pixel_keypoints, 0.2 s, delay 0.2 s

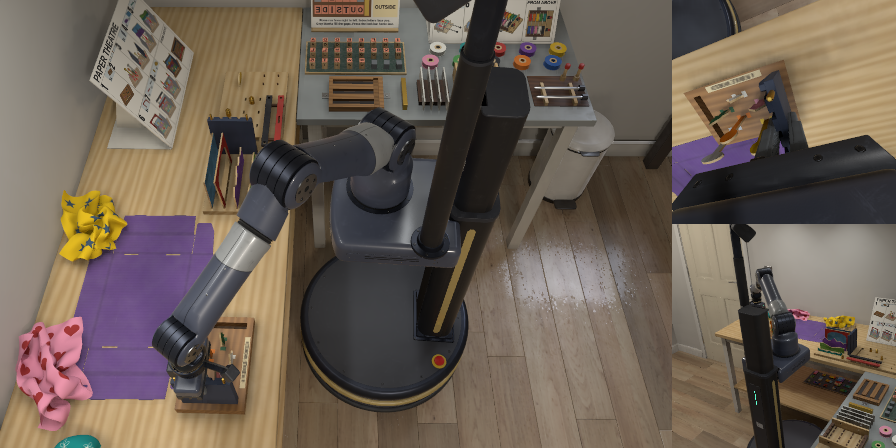R -272 325 1180, -1 56 83, -2 83 -56, 15. Base. Camera 1293, 0 -56 -83

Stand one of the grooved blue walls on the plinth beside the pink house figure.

R355705500368719504365755496 B500500500
